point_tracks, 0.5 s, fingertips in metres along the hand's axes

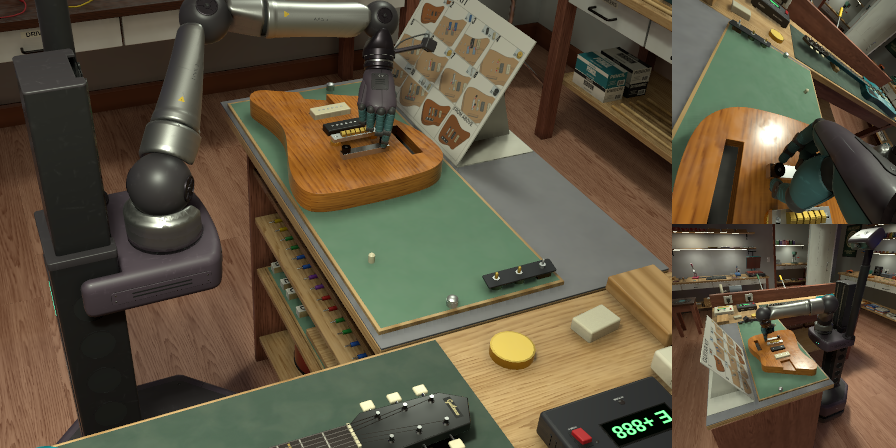R 97 -176 1784, -2 82 57, -1 57 -82, 12, tips 14 28 124, 15 65 126, 7 45 68, -10 41 60, -21 39 54. Base. Camera 1831, 2 -81 -58
0: (385.9, 83.3, 1.715)
1: (382.2, 132.9, 1.797)
2: (382.8, 140.6, 1.771)
3 thumb: (0.014, 0.028, 0.124)
4 index: (0.015, 0.065, 0.126)
5 middle: (0.007, 0.045, 0.068)
6 ring: (-0.010, 0.041, 0.060)
7 little: (-0.021, 0.039, 0.054)
base: (0.000, 0.000, 0.000)

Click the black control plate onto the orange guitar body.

0: (386.7, 74.5, 1.704)
1: (382.9, 124.7, 1.786)
2: (383.6, 132.7, 1.759)
3 thumb: (0.015, 0.027, 0.125)
4 index: (0.015, 0.066, 0.126)
5 middle: (0.006, 0.045, 0.073)
6 ring: (-0.010, 0.041, 0.065)
7 little: (-0.021, 0.039, 0.059)
